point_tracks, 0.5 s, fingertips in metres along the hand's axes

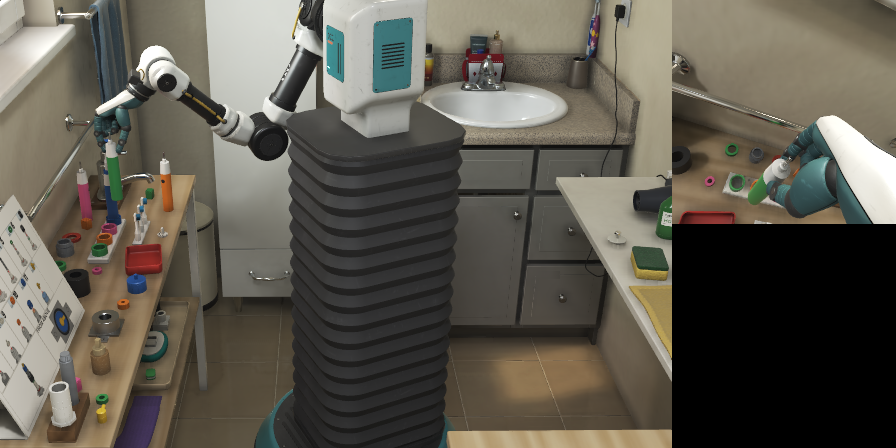R -523 -179 2087, -5 98 19, -99 -8 14, 9, tips 17 30 124, 15 63 125, 6 45 63, -10 43 56, -22 42 50. Base. Camera 1040, 0 -90 -44
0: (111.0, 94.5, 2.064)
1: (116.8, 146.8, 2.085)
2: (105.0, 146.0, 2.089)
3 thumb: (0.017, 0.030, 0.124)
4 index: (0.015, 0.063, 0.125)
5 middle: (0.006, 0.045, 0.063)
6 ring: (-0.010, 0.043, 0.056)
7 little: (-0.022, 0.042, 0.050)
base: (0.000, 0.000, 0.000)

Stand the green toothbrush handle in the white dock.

0: (101.8, 133.3, 2.048)
1: (98.6, 184.9, 2.072)
2: (93.5, 182.6, 2.084)
3 thumb: (0.017, 0.057, 0.113)
4 index: (0.020, 0.036, 0.113)
6 ring: (-0.011, 0.042, 0.056)
7 little: (-0.021, 0.041, 0.051)
